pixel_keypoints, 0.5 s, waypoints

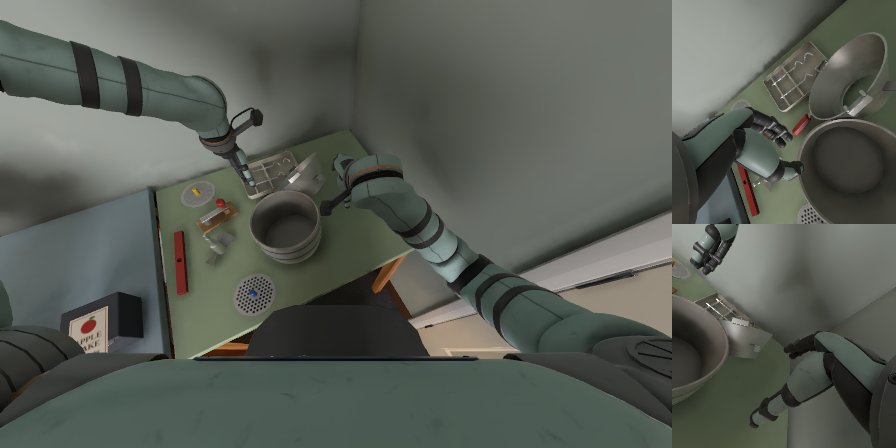R 12 -90 518, -6 31 95, -26 -92 29, 81, tips 13 -10 103, 18 89 104, 3 90 105. L -211 -106 549, 31 76 56, 52 35 -77, 30, tips 12 -18 104, 20 -60 106, 5 -60 105. Base. Camera 641, 0 -49 -87

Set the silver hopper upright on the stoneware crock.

R510394500t500500500 L387353493408433511413422501t500500500i500500500m500500500 B500500500
